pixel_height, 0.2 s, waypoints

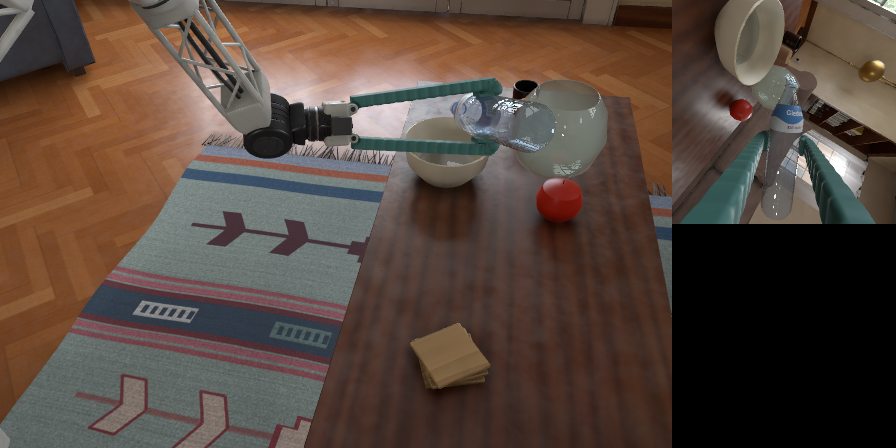R 251 620 965, 99 7 11, 2 -90 43, 78. Camera 878, -4 67 74, 100 5 0

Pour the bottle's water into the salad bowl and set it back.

R482121258527506503492
